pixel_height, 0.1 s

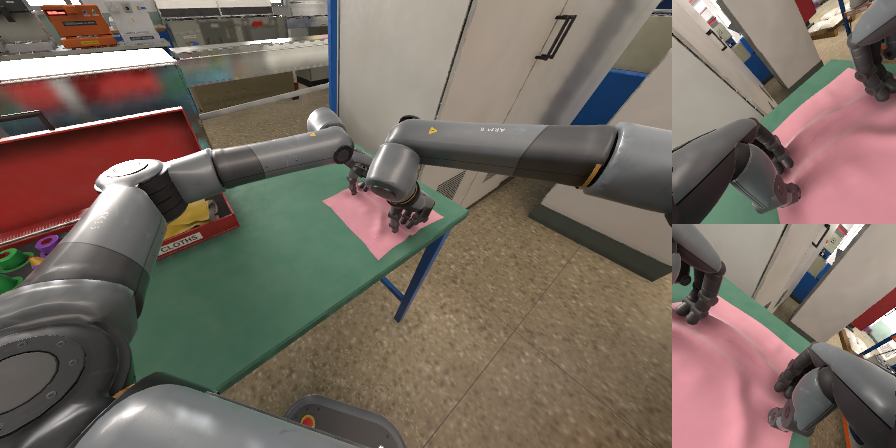R 169 401 395, 0 100 2, 83 -1 55, 21, tips 16 21 124, 24 57 125, 6 58 124, -13 41 66. L 76 401 545, 1 100 2, -83 2 -55, 21, tips 17 -20 124, 24 -57 125, 6 -58 125, -13 -40 67. Base. Head 14 46. Camera 418, 0 72 70, 100 0 0

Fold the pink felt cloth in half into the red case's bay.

R402223014496500504503t500497500i500500500m500500500r500500500 L360187012496500504501t500502500i500500500m500501500r500500500 B500500500
